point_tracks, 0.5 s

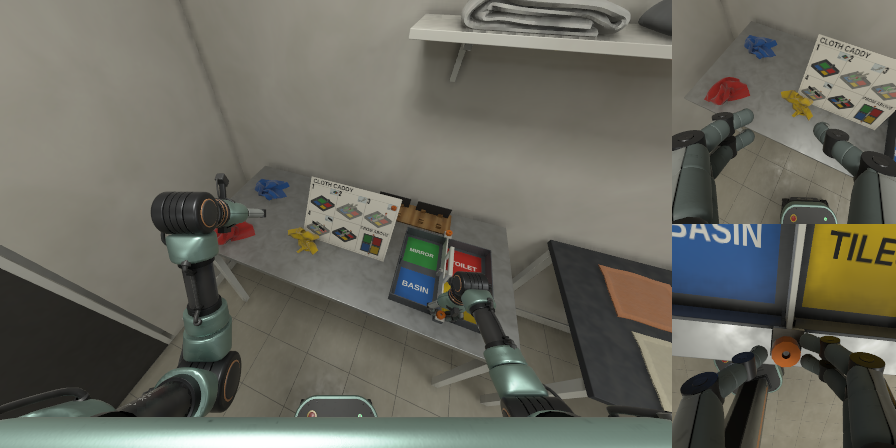R 379 325 809, 0 66 75, 97 17 -15, 32, tips 0 -25 145, 12 24 147, -12 24 146. L -238 -28 595, 0 -4 100, 100 0 0, 59, tips 0 39 146, 12 -38 147, -12 -38 147. Base. Head 0 49. Camera 1700, 0 -66 -75
0: (453.0, 299.6, 0.719)
1: (432.4, 311.4, 0.813)
2: (447.5, 314.7, 0.805)
3: (0.000, -0.025, 0.145)
4: (0.012, 0.024, 0.147)
5: (-0.012, 0.024, 0.146)
10: (222.5, 212.2, 0.475)
11: (260.2, 212.4, 0.595)
12: (230.2, 212.4, 0.595)
13: (0.000, 0.039, 0.146)
14: (0.012, -0.038, 0.147)
15: (-0.012, -0.038, 0.147)
base: (0.000, 0.000, 0.000)
head: (0.000, 0.849)

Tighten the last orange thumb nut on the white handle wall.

0: (453.1, 299.5, 0.719)
1: (434.1, 311.7, 0.812)
2: (446.0, 314.4, 0.805)
3: (0.000, -0.017, 0.145)
4: (0.012, 0.022, 0.146)
5: (-0.012, 0.018, 0.146)
10: (222.6, 212.1, 0.475)
11: (260.3, 212.4, 0.594)
12: (230.2, 212.4, 0.595)
13: (0.000, 0.038, 0.146)
